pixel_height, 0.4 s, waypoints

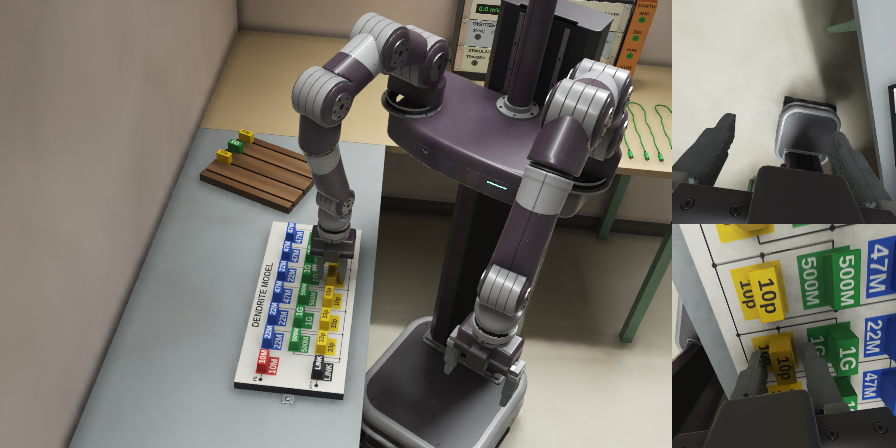R 42 1225 1179, 0 100 1, -99 0 10, 38. L 280 1023 748, 0 100 0, -80 0 60, 94. Base. Camera 1270, 3 67 74, 100 -4 0

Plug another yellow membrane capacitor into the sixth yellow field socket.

R327257078500512500500 L477379247500500500500
